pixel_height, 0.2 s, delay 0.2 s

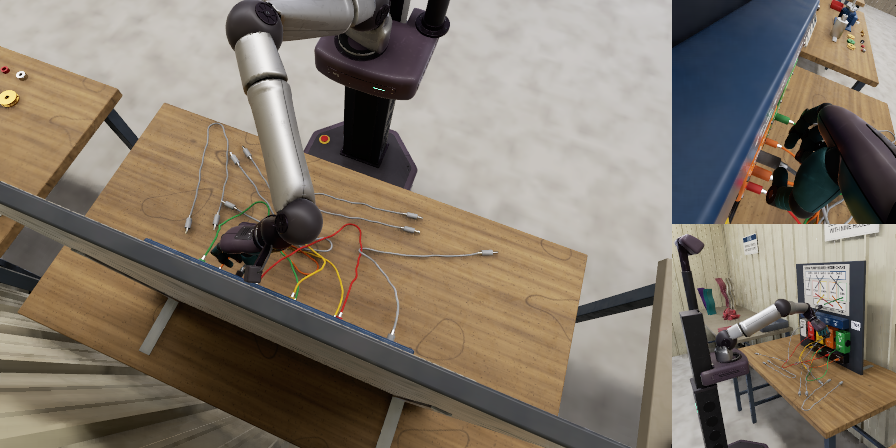R -198 783 207, -14 94 -31, -91 0 41, 13, tips 17 27 107, 18 67 108, 6 44 73, -10 41 64, -22 40 58. Base. Camera 998, 0 93 37, 100 0 0

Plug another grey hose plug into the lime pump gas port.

R248224221499555502499t500499500i500500500m500500501r500500502l500500501 B500500500
